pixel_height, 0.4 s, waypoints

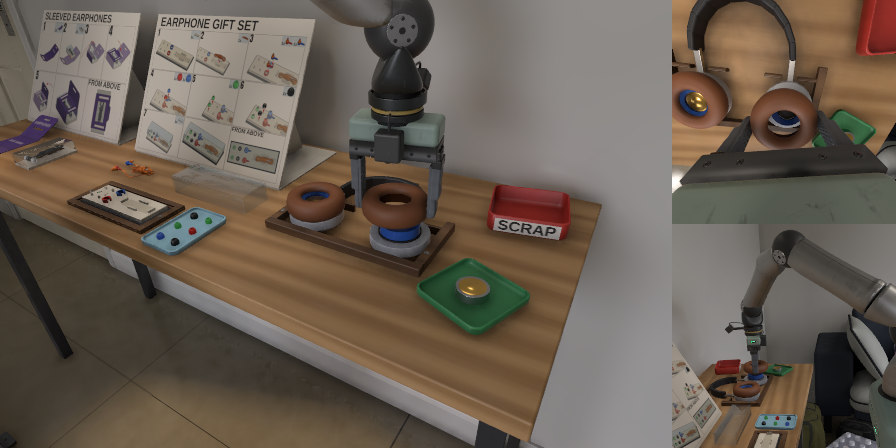R 64 303 539, 0 100 0, 93 0 -37, 89. Camera 374, -3 53 85, 100 6 0

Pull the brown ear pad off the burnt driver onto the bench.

R284219076500500500490
